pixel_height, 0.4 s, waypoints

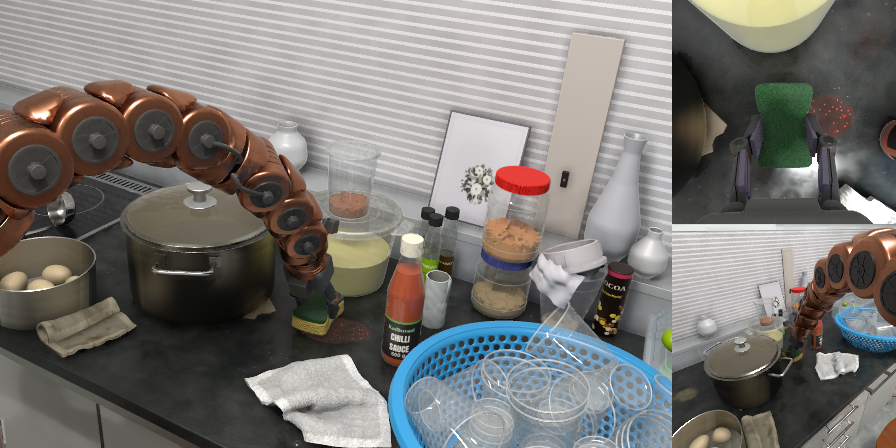R 5 685 1048, 16 90 39, 93 0 -38, 48. Camera 725, 2 45 90, 100 -6 0

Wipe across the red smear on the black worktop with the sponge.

R307310022500500501498
